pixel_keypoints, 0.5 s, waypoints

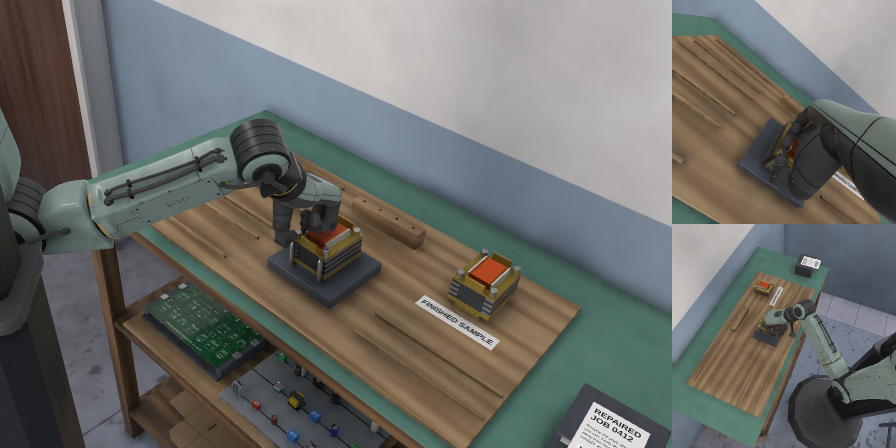R -60 25 1064, -8 80 60, 62 -43 66, 5, tips 25 39 129, 25 74 131, 8 53 83, -13 48 75. Base. Camera 744, 9 -80 -59

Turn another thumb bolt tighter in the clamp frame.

R468432499459527497469513502t499500500i499500500m500499504r500500502 B500500500
